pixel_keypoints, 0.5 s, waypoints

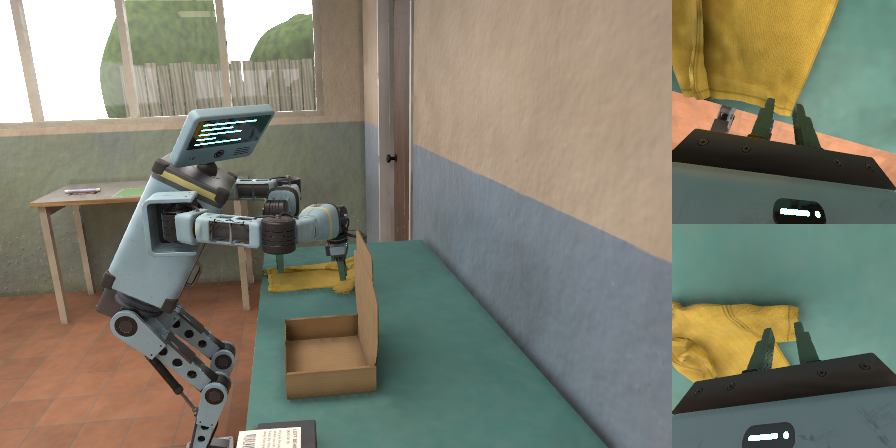R 25 172 1724, 14 95 29, -10 30 -95, 29. L -192 152 1756, 3 96 28, 20 27 -94, 27. Base. Camera 693, -3 -96 -27

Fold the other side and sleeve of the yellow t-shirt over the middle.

R502526502508572499507578505 L440526497442580494441570499 B500500500
